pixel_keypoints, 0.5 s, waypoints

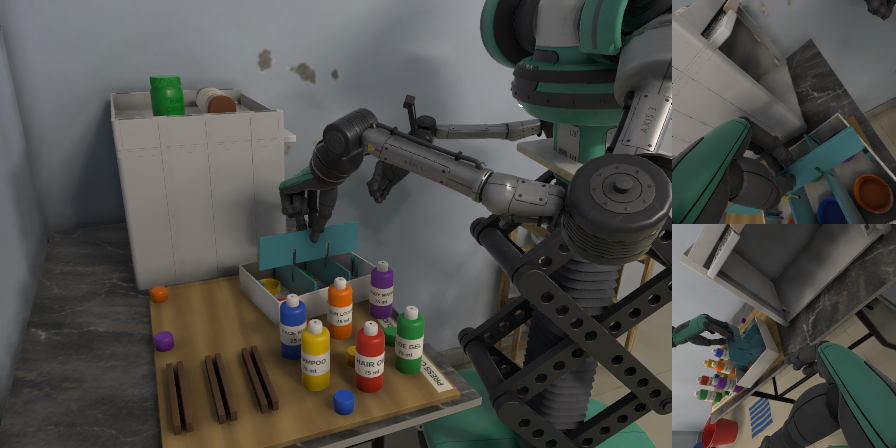R 138 -95 1096, 12 54 -83, -93 35 9, 96, tips 15 -12 123, 21 106 124, 4 106 125, -13 107 122, -28 104 102. L -40 16 854, -9 92 38, 53 37 -76, 0, tips 15 -40 123, 23 -53 125, 6 -53 125, -10 -43 56, -22 -42 51. Base. Camera 1146, 1 -93 -37

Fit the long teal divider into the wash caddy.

R551396500t500500500 L482414502479521502473514502t506464478i496520490m499519488r500500500l500500501 B500500500
